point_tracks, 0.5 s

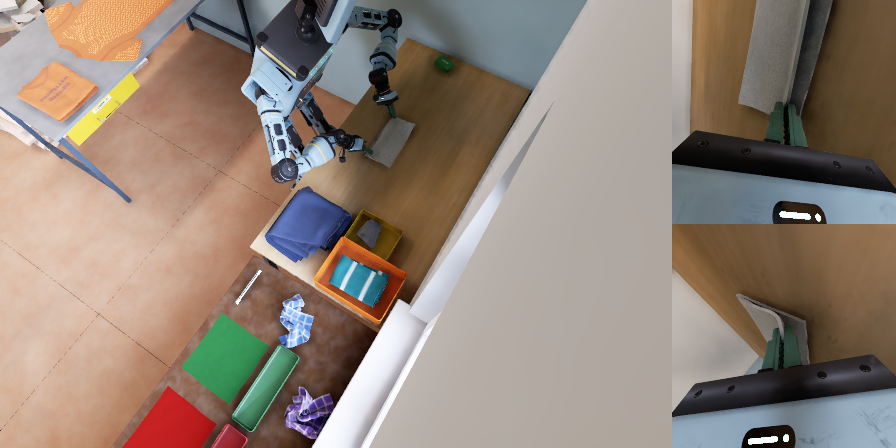R 162 -348 1986, 77 22 60, -60 -9 80, 3. L 289 -543 2066, 41 81 41, -60 -10 79, 4. Base. Camera 1725, -3 -39 -92
0: (349.9, 142.6, 1.914)
1: (370.0, 150.9, 1.977)
2: (366.9, 151.1, 1.995)
10: (383.7, 92.7, 2.017)
11: (390.7, 115.4, 2.075)
12: (394.1, 114.9, 2.056)
base: (0.000, 0.000, 0.000)

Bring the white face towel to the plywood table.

0: (349.9, 142.4, 1.912)
1: (371.1, 150.7, 1.969)
2: (365.8, 151.1, 2.000)
10: (383.7, 92.6, 2.016)
11: (389.8, 115.5, 2.080)
12: (395.3, 114.6, 2.050)
